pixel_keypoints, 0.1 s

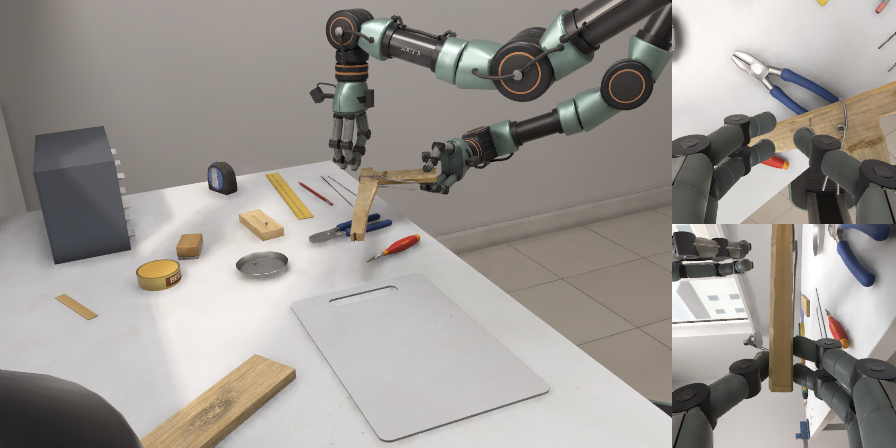R 181 -96 1361, -59 33 -74, 6 93 37, 9, tips 0 -14 145, 12 12 146, -12 11 146. L 31 -119 1294, 2 94 34, 50 -30 81, 13, tips 0 16 145, 12 -14 146, -12 -14 146. Camera 1302, -6 -92 -39

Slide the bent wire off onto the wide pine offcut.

R613407503584425504584439502t500525486i500482492m500483493 L520311517527402517517409514t500500500i500500500m500500500
